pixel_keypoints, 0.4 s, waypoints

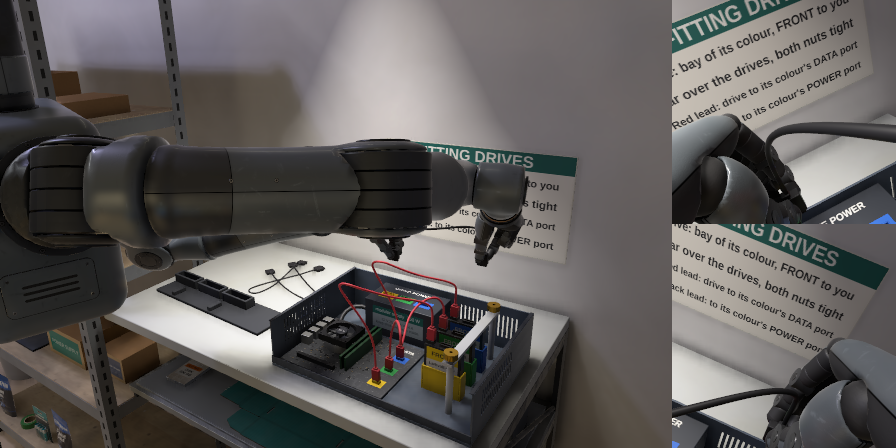R 271 52 1015, -14 80 58, 60 -40 69, 1, tips 17 38 123, 24 56 124, 6 56 124, -14 43 56. L 118 56 1154, 37 89 26, -59 44 -67, 1, tips 16 -39 122, 24 -57 124, 6 -56 124, -14 -43 57. Base. Camera 636, -3 -94 -34

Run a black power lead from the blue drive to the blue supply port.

R658502489635583491639577487t508542475i497470482m500478486r500500500 L558484482575565481579560477t509457472i498523488m500523486r500500499 B500500500
